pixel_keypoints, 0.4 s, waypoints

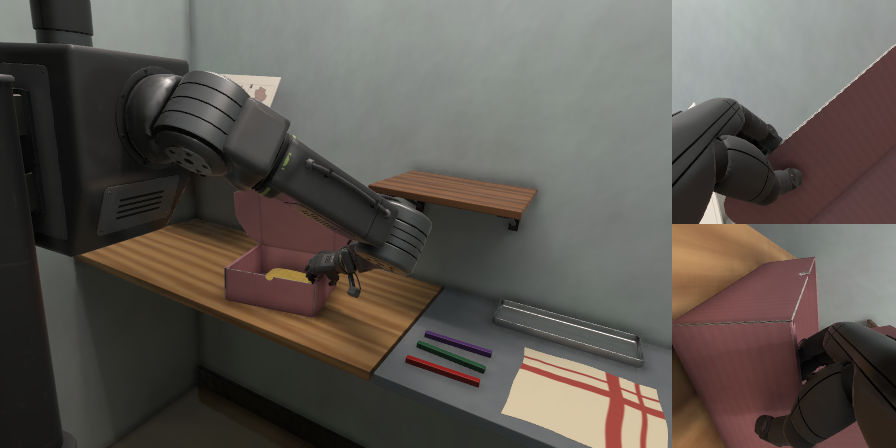R -35 144 1087, -4 53 85, -96 -25 11, 32, tips 13 17 104, 18 61 105, 3 62 105, -11 62 102, -23 63 92. L -156 -140 1115, 33 47 82, -38 86 -34, 0, tips 13 -36 103, 18 -48 106, 3 -45 105, -10 -43 102, -23 -44 92. Base. Camera 528, 7 -95 -29

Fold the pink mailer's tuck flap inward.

R486553504494588504478581504t500500500i500500500m500500500r500500500l500500500 L417379505438426504441417504t497494498i499511496m501506497r500502499l500501500 B500500500
